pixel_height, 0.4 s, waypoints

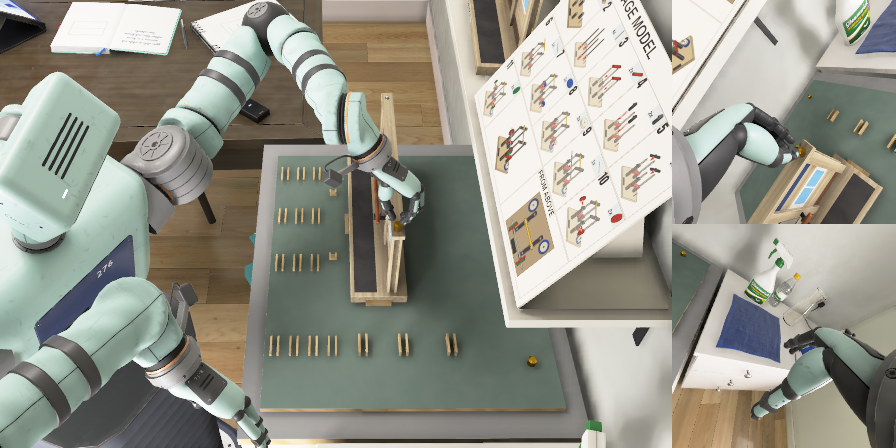R -130 824 389, 0 100 0, 85 0 -53, 81, tips 13 -10 103, 18 89 104, 3 90 105. L 104 873 770, 0 100 0, -97 0 26, 5, tips 13 -29 105, 17 -48 106, 3 -46 106. Base. Camera 1106, 0 76 65, 100 0 0

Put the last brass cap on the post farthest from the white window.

R229421282 L404219237500501500516t499508500i500491500m500488500 B500500500
